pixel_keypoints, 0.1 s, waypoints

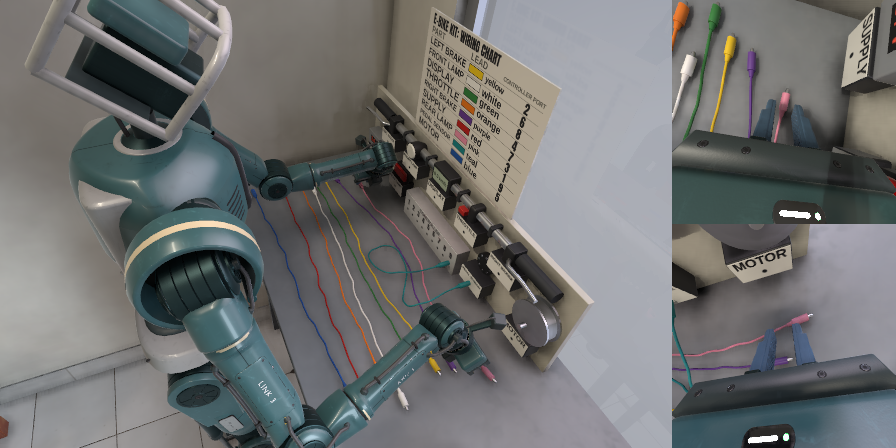R 295 274 930, 53 46 72, 34 66 -67, 24. L 84 -139 1381, -21 21 96, 93 -24 26, 24. Base. Camera 908, 0 -71 -70

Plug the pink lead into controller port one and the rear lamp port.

R619656517639679501644708499 B500500500
